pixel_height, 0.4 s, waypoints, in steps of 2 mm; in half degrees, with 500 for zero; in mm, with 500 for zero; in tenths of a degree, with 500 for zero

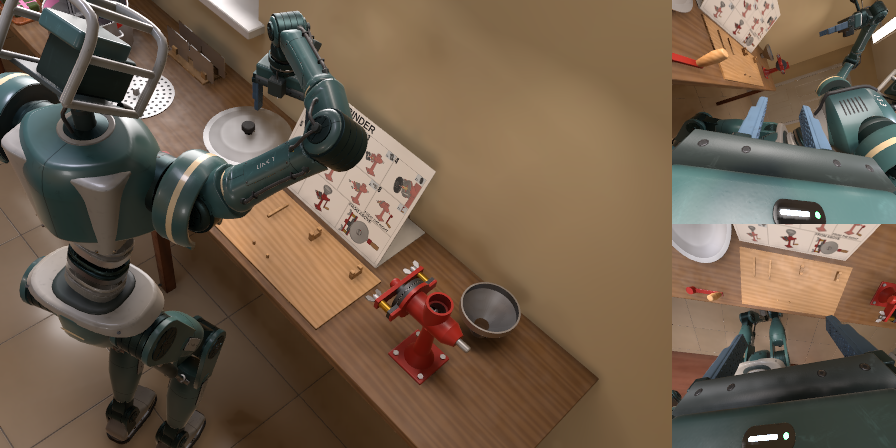R -18 946 1086, 0 100 0, 90 0 -43, 110. L -487 1161 1243, 91 0 -42, -22 -86 -47, 46. Base. Camera 2154, 8 76 64, 100 -10 0

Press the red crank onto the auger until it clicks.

R283113604500500500500 L092123496 B505539522
